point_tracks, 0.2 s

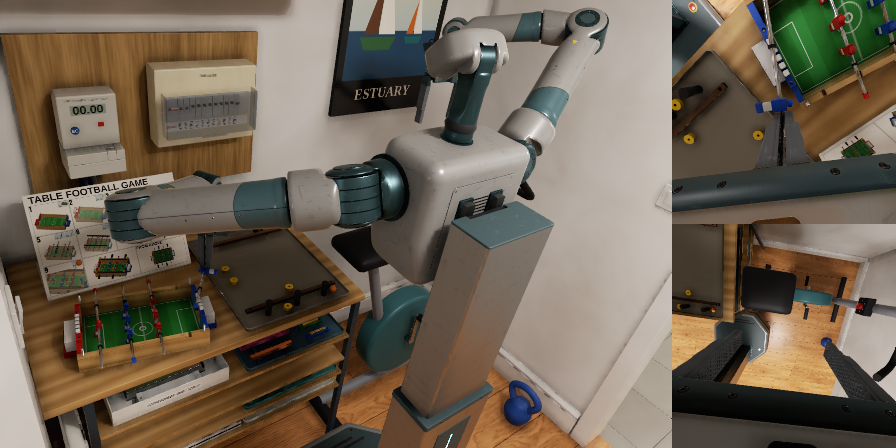R 312 -340 1597, -14 84 53, 81 -21 54, 128. L -377 115 1464, -14 83 54, -99 -8 -13, 5. Base. Camera 1903, 14 -83 -53
0: (443.2, 77.9, 1.533)
1: (416.7, 117.8, 1.556)
2: (449.8, 113.2, 1.637)
10: (204.6, 228.5, 1.399)
11: (200.3, 262.4, 1.462)
12: (209.1, 263.0, 1.465)
base: (0.000, 0.000, 0.000)

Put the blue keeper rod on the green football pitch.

0: (443.1, 77.9, 1.533)
1: (416.7, 117.8, 1.556)
2: (449.7, 113.2, 1.637)
10: (184.5, 246.0, 1.350)
11: (182.2, 281.1, 1.411)
12: (189.6, 280.2, 1.418)
